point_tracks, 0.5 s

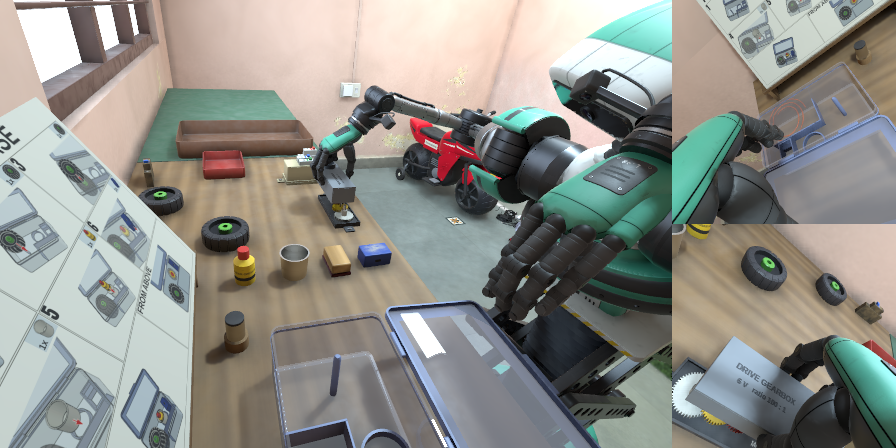R -6 -118 897, -8 85 51, -95 9 -30, 53, tips 15 11 125, 24 79 125, 7 79 125, -10 42 56, -22 42 51. L 209 55 354, -7 85 52, 92 -15 37, 96, tips 15 12 123, 21 -106 124, 4 -106 125, -13 -107 122, -28 -104 102. Base. Camera 452, 8 -85 -52
0: (336.8, 131.5, 0.835)
1: (346.1, 176.7, 0.908)
2: (319.3, 178.1, 0.886)
3: (0.015, 0.011, 0.125)
4: (0.024, 0.079, 0.125)
5: (0.007, 0.079, 0.125)
6: (-0.010, 0.042, 0.056)
7: (-0.022, 0.042, 0.051)
10: (592.7, 167.3, 0.292)
11: (576.9, 266.2, 0.375)
12: (496.7, 289.6, 0.333)
13: (0.015, 0.012, 0.123)
14: (0.021, -0.106, 0.124)
15: (0.004, -0.106, 0.125)
16: (-0.013, -0.107, 0.122)
17: (-0.028, -0.104, 0.102)
base: (0.000, 0.000, 0.000)

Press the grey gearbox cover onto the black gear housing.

0: (347.4, 146.1, 0.833)
1: (348.9, 190.6, 0.905)
2: (327.7, 190.3, 0.885)
3: (0.017, 0.044, 0.118)
4: (0.023, 0.062, 0.123)
5: (0.006, 0.062, 0.121)
6: (-0.011, 0.043, 0.056)
10: (593.1, 167.3, 0.292)
11: (577.2, 266.3, 0.375)
12: (497.0, 289.6, 0.333)
